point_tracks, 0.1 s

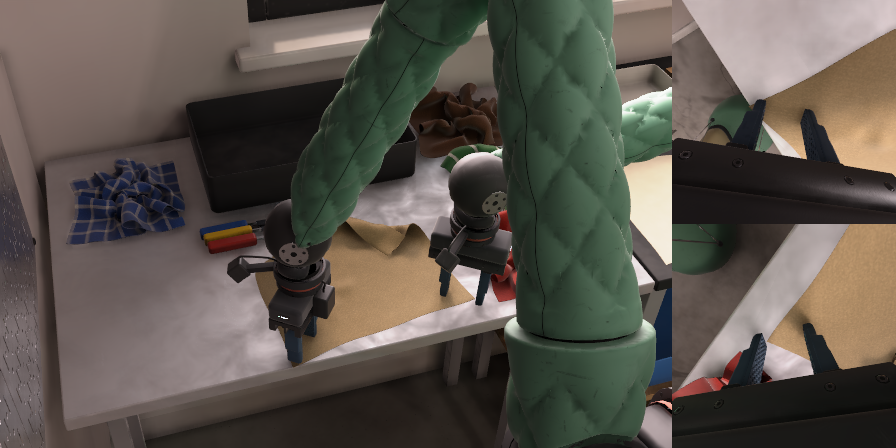R 192 102 1297, -2 75 66, -94 -23 23, 44. L -48 168 1221, 0 75 66, 36 -61 70, 42. Camera 943, 0 -75 -66
0: (471.7, 231.8, 1.217)
1: (482.3, 295.6, 1.289)
2: (441.2, 285.0, 1.304)
10: (299.1, 280.6, 1.143)
11: (309.5, 325.0, 1.243)
12: (292.7, 355.8, 1.200)

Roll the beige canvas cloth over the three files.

0: (471.7, 233.5, 1.219)
1: (482.2, 297.2, 1.291)
2: (441.1, 286.5, 1.306)
10: (299.1, 282.0, 1.144)
11: (309.6, 326.1, 1.245)
12: (292.9, 357.0, 1.201)
